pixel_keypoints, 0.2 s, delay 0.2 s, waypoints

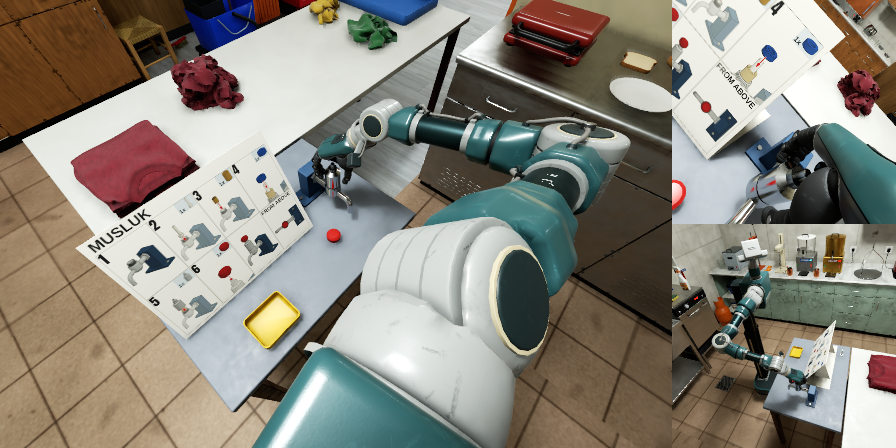R -7 -125 773, 1 54 84, -91 -34 23, 49, tips 15 14 124, 24 78 125, 6 79 125, -10 40 66, -21 39 59. Base. Head -57 57. Camera 728, 0 -54 -84

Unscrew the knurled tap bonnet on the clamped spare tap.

R495373499502441485490411513t500500500i500500500m500501500r500500500l500500500 B500500500 E500500
